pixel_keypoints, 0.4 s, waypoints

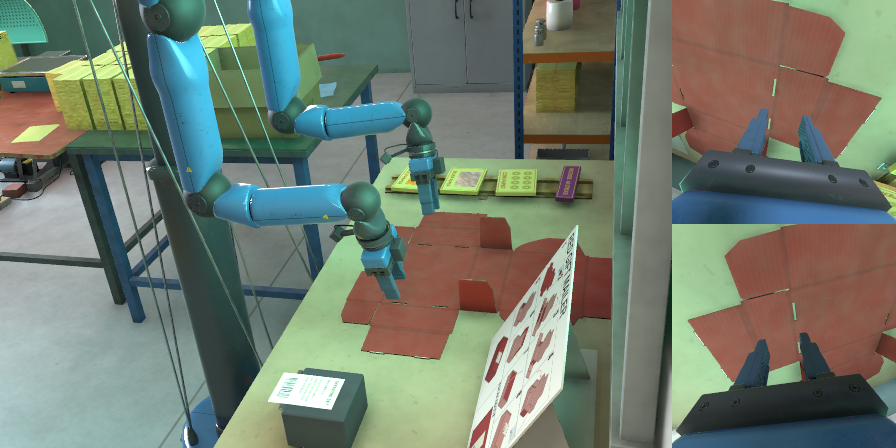R 119 121 1537, 33 72 60, 27 -69 68, 44. L 225 -41 1811, 18 97 19, 34 -24 91, 44. Base. Camera 925, -12 -87 -47

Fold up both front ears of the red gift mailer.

R508545522515629515524599518 L559415523568478532561492534 B500500500
